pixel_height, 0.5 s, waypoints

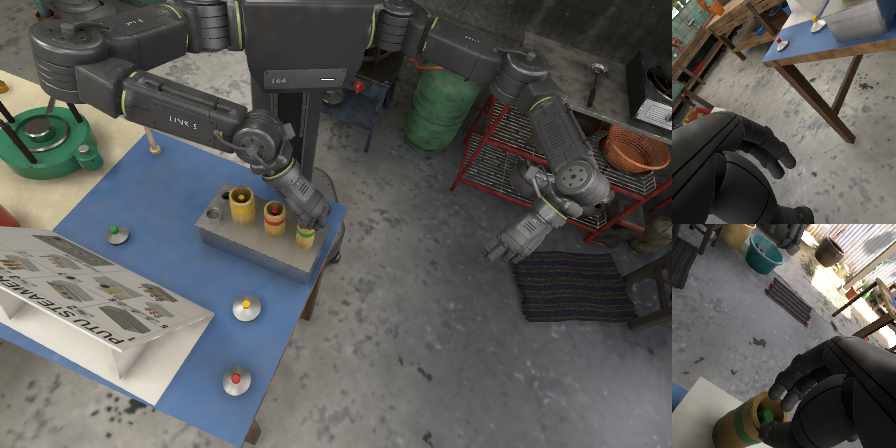R 30 628 396, -1 100 0, 89 1 -47, 17, tips 13 24 105, 20 54 105, 5 53 105, -9 35 48, -18 34 44. L 425 653 367, 0 100 0, 80 0 61, 32, tips 13 -17 105, 20 -62 105, 5 -62 105, -8 -34 56, -18 -33 50. Base. Camera 805, 12 84 52, 99 -14 0

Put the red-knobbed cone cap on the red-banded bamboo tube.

R297230189500513500504t500498500i500502500m500503500r500500504l501498503 L494249152500501501499t500500499i500500500m499500500r500500500l500500500 B500500500
